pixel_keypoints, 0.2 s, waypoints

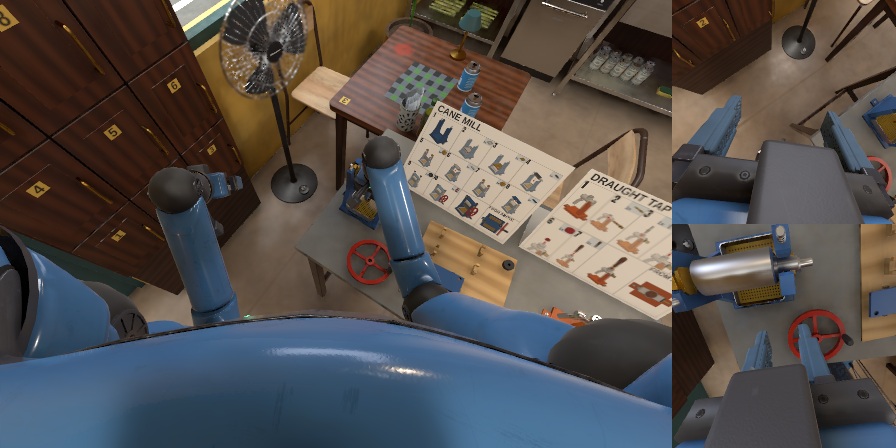R 109 -72 805, 7 31 95, 85 48 -23, 33. L -284 -89 687, -11 -16 98, 98 -17 8, 94. Base. Camera 1708, 0 -43 -90

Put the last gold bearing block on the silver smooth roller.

R550465508538485505554498505 L363446500 B500500500
